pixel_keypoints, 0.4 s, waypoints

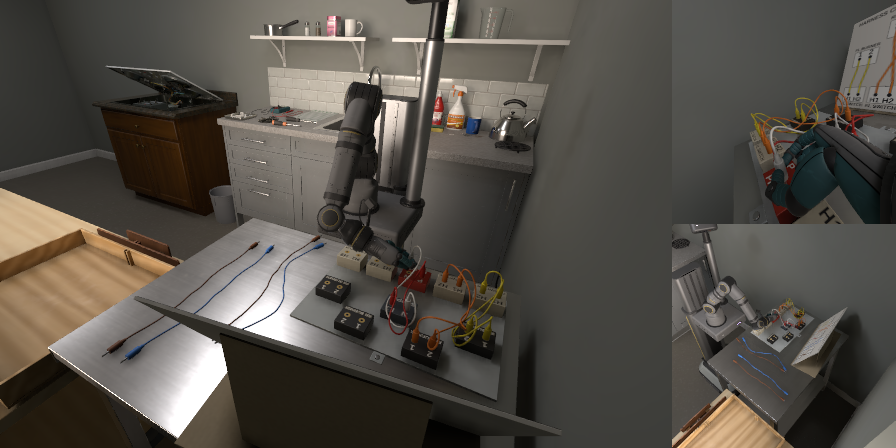R 181 88 787, 82 32 47, 30 47 -83, 2, tips 16 28 90, 16 47 91, 5 38 53. Base. Camera 621, 1 -87 -49

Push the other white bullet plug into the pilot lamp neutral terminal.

R537539502574558498576563506t501506497i501494496m500500501
